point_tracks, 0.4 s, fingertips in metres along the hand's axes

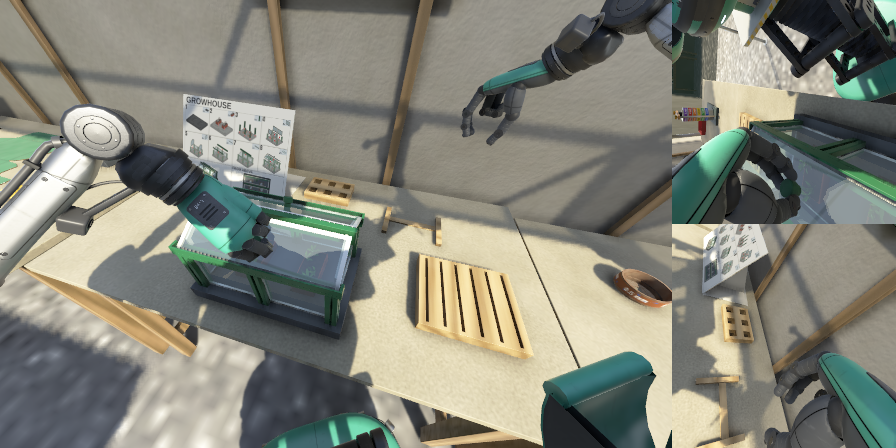R 304 -190 471, -3 72 70, -56 -59 58, 34, tips 14 22 124, 24 71 126, 6 71 125, -10 40 66, -22 39 60. L -140 30 389, 16 23 96, -71 -65 27, 11, tips 15 -32 124, 24 -59 125, 5 -58 125, -10 -43 56, -22 -42 51. Base. Head -14 37. Camera 495, 3 -72 -69
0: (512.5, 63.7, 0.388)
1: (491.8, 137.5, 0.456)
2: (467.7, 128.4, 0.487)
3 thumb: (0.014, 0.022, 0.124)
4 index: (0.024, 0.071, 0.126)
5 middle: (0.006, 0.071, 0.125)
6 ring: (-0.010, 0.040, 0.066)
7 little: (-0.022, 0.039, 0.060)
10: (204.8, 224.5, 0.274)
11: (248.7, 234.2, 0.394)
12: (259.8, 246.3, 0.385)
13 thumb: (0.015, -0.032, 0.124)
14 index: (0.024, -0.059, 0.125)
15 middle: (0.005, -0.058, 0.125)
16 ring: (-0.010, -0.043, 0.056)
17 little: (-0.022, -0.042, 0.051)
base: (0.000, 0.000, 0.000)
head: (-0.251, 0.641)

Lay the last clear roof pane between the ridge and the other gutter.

0: (512.1, 63.8, 0.388)
1: (491.5, 137.5, 0.456)
2: (467.5, 128.4, 0.488)
3 thumb: (0.015, 0.022, 0.124)
7 little: (-0.021, 0.039, 0.060)
10: (205.5, 225.2, 0.276)
11: (247.4, 232.9, 0.397)
12: (261.7, 248.6, 0.385)
13 thumb: (0.015, -0.026, 0.124)
14 index: (0.024, -0.065, 0.125)
15 middle: (0.005, -0.065, 0.125)
16 ring: (-0.011, -0.042, 0.056)
17 little: (-0.021, -0.041, 0.052)
